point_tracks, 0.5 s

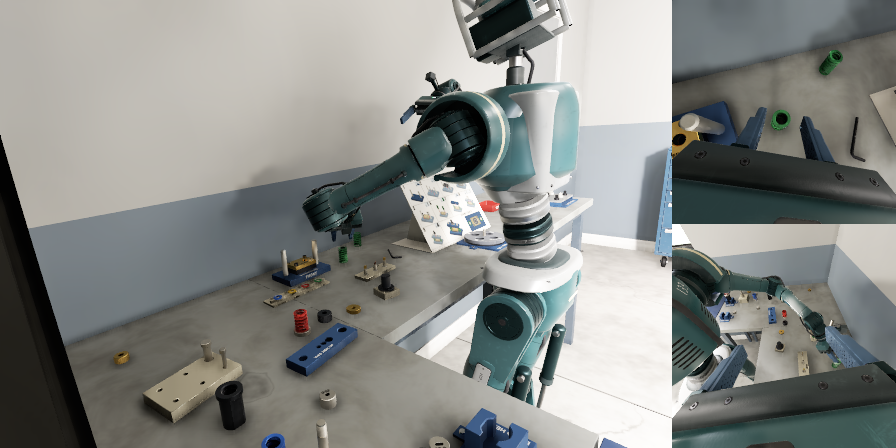R 264 -325 1175, -58 63 -51, -76 -21 61, 110. L 21 43 1304, -6 58 81, 98 -13 16, 48. Base. Camera 461, -8 -97 -24
0: (436.2, 101.5, 1.236)
1: (438.6, 120.2, 1.135)
2: (401.1, 118.6, 1.215)
10: (343.8, 214.7, 1.207)
11: (350.6, 234.0, 1.310)
12: (331.5, 236.7, 1.299)
base: (0.000, 0.000, 0.000)

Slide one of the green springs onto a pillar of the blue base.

0: (436.2, 101.5, 1.236)
1: (438.6, 120.3, 1.135)
2: (401.2, 118.6, 1.215)
10: (344.1, 219.7, 1.213)
11: (350.9, 238.6, 1.316)
12: (331.9, 241.2, 1.305)
